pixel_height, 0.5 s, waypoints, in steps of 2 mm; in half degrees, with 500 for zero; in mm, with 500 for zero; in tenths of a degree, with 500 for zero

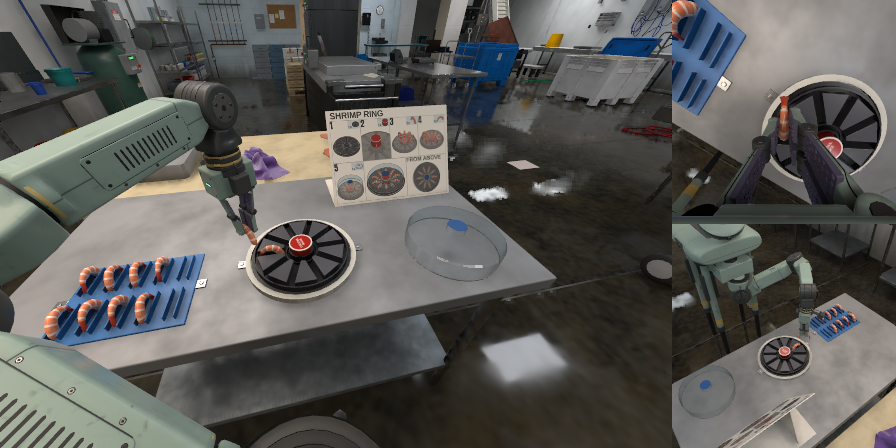R -206 340 416, 0 100 -1, 62 0 78, 12. Base. Camera 1312, 0 63 78, 100 0 0

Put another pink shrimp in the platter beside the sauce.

R272221471500471500495
